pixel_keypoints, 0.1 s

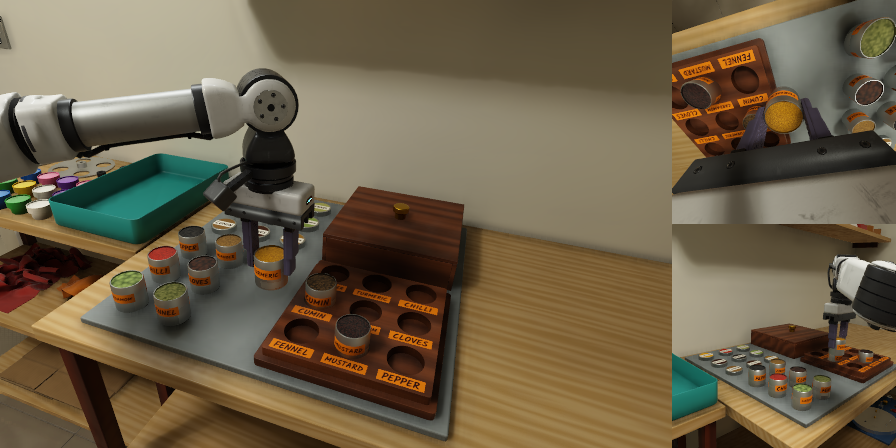R -93 53 569, -5 88 47, -95 -19 26, 46. Base. Camera 1302, 5 -88 -48

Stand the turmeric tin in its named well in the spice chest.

R472428528487547530455536522
